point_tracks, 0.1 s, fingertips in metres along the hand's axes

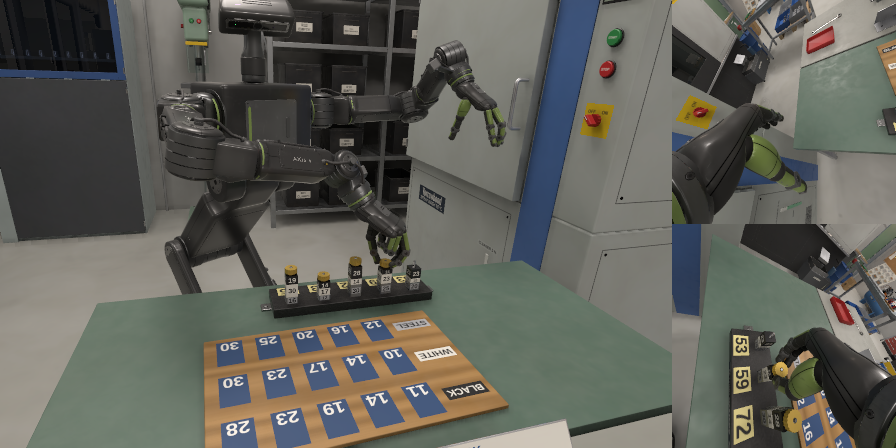R 109 78 907, -3 94 34, 95 13 -27, 19, tips 15 30 124, 24 63 125, 6 64 125, -10 43 56, -22 42 51. L 349 -217 1050, -4 94 34, -71 -26 65, 96, tips 15 12 123, 21 -106 124, 4 -106 125, -13 -107 122, -28 -104 102. Base. Camera 480, 3 -94 -34
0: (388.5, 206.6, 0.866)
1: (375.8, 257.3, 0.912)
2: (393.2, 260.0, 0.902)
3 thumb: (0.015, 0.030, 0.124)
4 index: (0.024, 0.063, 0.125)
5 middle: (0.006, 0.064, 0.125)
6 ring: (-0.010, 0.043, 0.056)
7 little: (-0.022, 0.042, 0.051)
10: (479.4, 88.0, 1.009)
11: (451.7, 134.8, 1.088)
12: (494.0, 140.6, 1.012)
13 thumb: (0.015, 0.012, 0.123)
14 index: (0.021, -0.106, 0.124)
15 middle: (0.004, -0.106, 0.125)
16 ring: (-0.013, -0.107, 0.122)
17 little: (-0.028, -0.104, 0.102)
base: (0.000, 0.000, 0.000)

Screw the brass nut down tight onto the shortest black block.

0: (389.2, 206.3, 0.865)
1: (380.8, 256.9, 0.913)
2: (389.4, 260.3, 0.898)
3 thumb: (0.016, 0.044, 0.120)
4 index: (0.023, 0.057, 0.123)
5 middle: (0.006, 0.058, 0.123)
7 little: (-0.021, 0.042, 0.051)
10: (479.5, 87.8, 1.009)
11: (451.8, 134.6, 1.088)
12: (494.2, 140.5, 1.012)
